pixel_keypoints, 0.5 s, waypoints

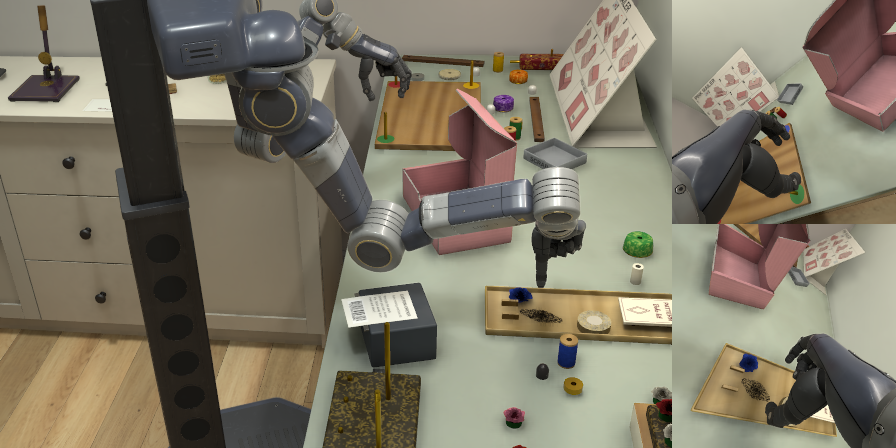R 351 73 1476, 4 84 54, 33 -52 79, 43, tips 15 6 122, 15 84 118, 6 44 74, -10 40 66, -21 39 60. L 111 -290 1943, 18 83 53, -98 13 13, 50, tips 15 -14 124, 24 -79 125, 6 -79 126, -10 -40 66, -22 -39 60. Base. Camera 978, -4 -84 -54

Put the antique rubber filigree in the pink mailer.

R712492509703593512707568506t500508487i500495490m501499501r500500500l500500500 L541227500534306500562300500t500499500i500500500r500500500l500500499 B500500500
